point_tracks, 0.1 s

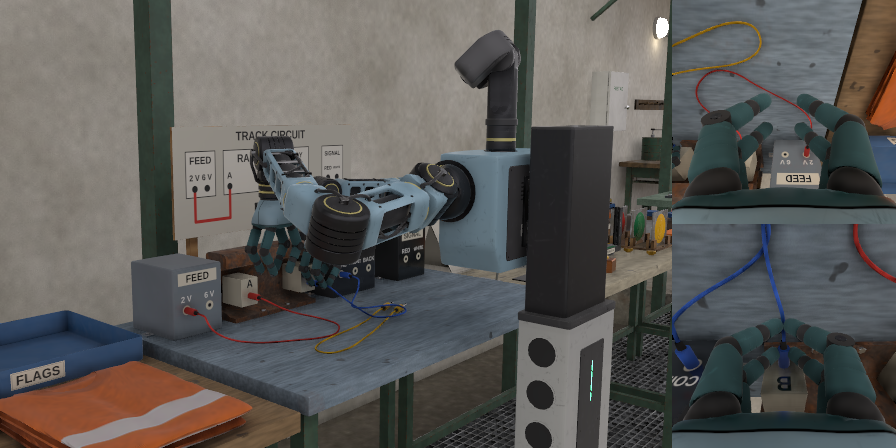R -38 139 1818, -4 98 18, -67 11 -74, 0, tips 19 -8 129, 19 7 129, -19 11 130, -19 -12 129. L -119 83 1479, 0 99 14, -66 11 -74, 25, tips 19 21 131, 19 -21 131, -19 -21 131, -19 21 131. Base. Camera 467, 0 -99 -14
0: (321.3, 232.0, 1.797)
1: (322.2, 280.4, 1.825)
2: (316.5, 281.7, 1.811)
3: (0.019, -0.008, 0.129)
4: (0.019, 0.007, 0.129)
5: (-0.019, 0.011, 0.130)
6: (-0.019, -0.012, 0.129)
10: (273.2, 204.5, 1.462)
11: (265.5, 267.2, 1.462)
12: (282.2, 263.8, 1.496)
13: (0.019, 0.021, 0.131)
14: (0.019, -0.021, 0.131)
15: (-0.019, -0.021, 0.131)
16: (-0.019, 0.021, 0.131)
base: (0.000, 0.000, 0.000)

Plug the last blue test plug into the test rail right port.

0: (320.2, 232.1, 1.799)
1: (321.2, 280.5, 1.827)
2: (315.5, 281.8, 1.813)
3: (0.019, 0.002, 0.123)
4: (0.019, -0.011, 0.118)
5: (-0.019, -0.011, 0.118)
6: (-0.019, 0.010, 0.117)
10: (273.3, 204.4, 1.462)
11: (265.6, 267.2, 1.462)
12: (282.3, 263.7, 1.496)
16: (-0.019, 0.020, 0.131)
